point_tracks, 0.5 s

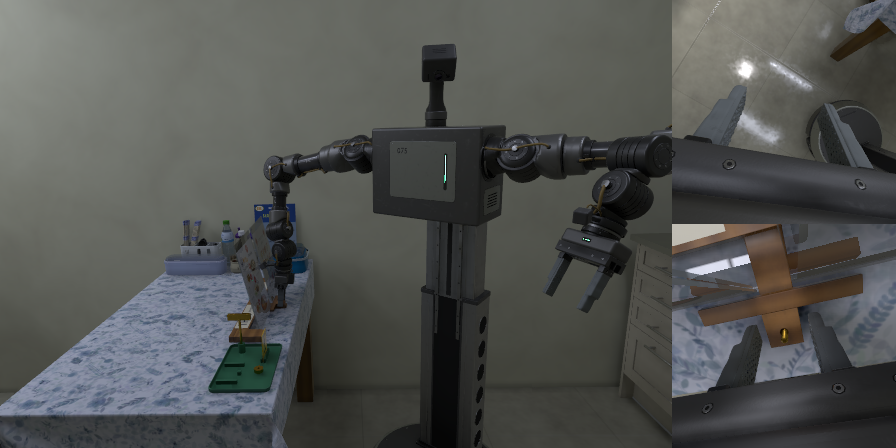R -215 302 1734, -8 97 22, 3 -22 97, 46. L 422 133 806, -46 89 5, -31 -21 93, 70. Base. Camera 705, -3 -97 -23
0: (282.1, 270.8, 1.707)
1: (279.2, 303.0, 1.702)
2: (281.7, 296.4, 1.766)
10: (597.5, 237.4, 0.800)
11: (547.1, 287.1, 0.847)
12: (586.3, 304.9, 0.764)
base: (0.000, 0.000, 0.000)

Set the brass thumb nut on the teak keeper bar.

0: (286.0, 260.9, 1.653)
1: (284.6, 293.9, 1.650)
2: (284.8, 288.2, 1.707)
10: (597.6, 237.4, 0.800)
11: (547.2, 287.1, 0.847)
12: (586.4, 305.0, 0.764)
